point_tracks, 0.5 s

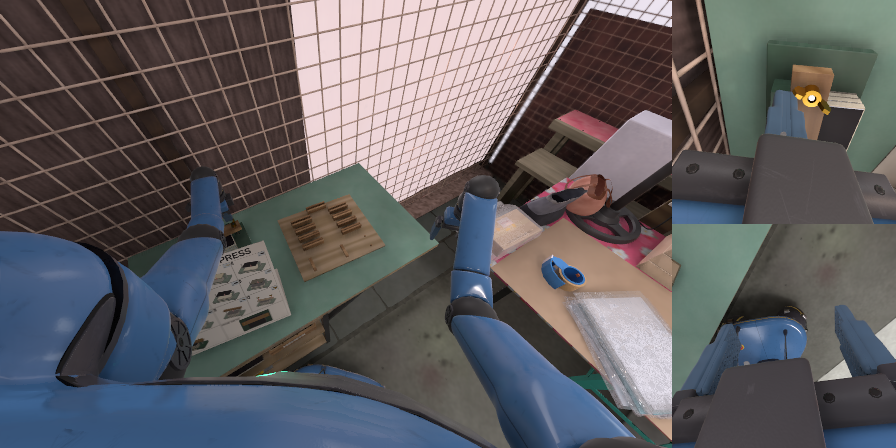R 369 46 806, 0 59 81, 97 19 -14, 94. L -424 -25 974, -2 54 84, 42 77 -48, 0. Base. Camera 879, 0 -59 -81
0: (463.4, 214.3, 0.709)
1: (430.1, 233.6, 0.814)
2: (466.3, 240.7, 0.798)
10: (215.7, 197.6, 0.873)
11: (227.9, 218.7, 0.969)
12: (226.8, 214.8, 0.978)
base: (0.000, 0.000, 0.000)

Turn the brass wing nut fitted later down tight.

0: (463.6, 214.4, 0.709)
1: (430.3, 233.6, 0.814)
2: (466.4, 240.7, 0.798)
10: (227.1, 202.4, 0.859)
11: (239.2, 222.6, 0.957)
12: (236.1, 219.6, 0.964)
